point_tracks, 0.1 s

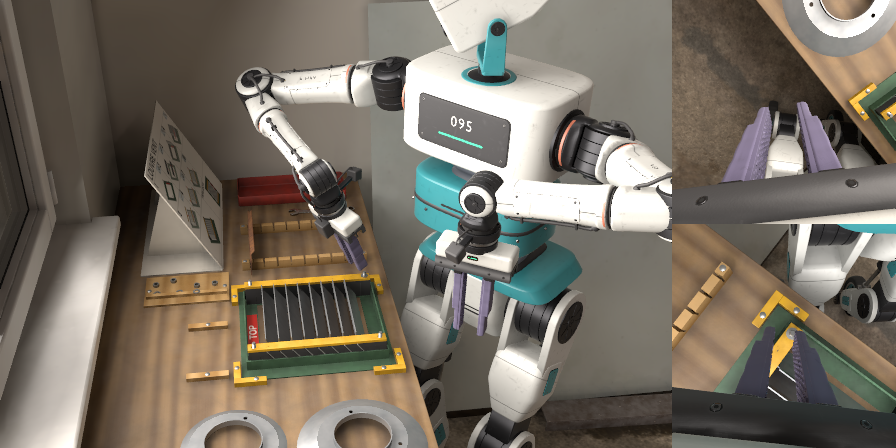R 46 80 1876, 32 67 67, 58 42 -69, 22. L 233 173 1477, 1 85 53, -90 -22 37, 31. Base. Camera 1135, -1 -85 -52
0: (338.6, 223.0, 1.795)
1: (350.1, 255.0, 1.891)
2: (361.5, 263.5, 1.862)
10: (474.7, 265.6, 1.414)
11: (455.4, 318.7, 1.487)
12: (483.4, 326.4, 1.468)
base: (0.000, 0.000, 0.000)

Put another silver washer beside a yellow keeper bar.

0: (315.7, 220.0, 1.793)
1: (326.9, 253.1, 1.888)
2: (337.0, 262.3, 1.858)
10: (474.6, 265.5, 1.414)
11: (455.4, 318.6, 1.487)
12: (483.3, 326.4, 1.468)
